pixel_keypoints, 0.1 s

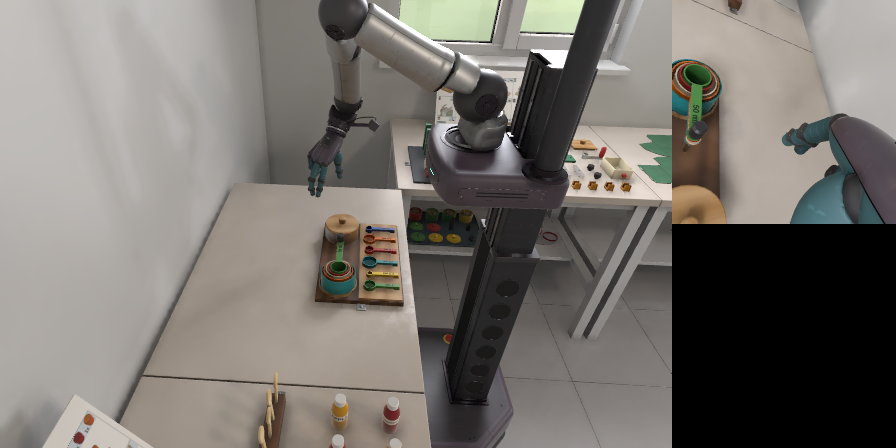R -23 -115 1246, -2 81 59, -57 47 -67, 96, tips 15 -12 123, 24 105 124, 6 106 125, -10 40 66, -21 39 59. Base. Camera 845, 2 -81 -59

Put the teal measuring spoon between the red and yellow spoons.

done
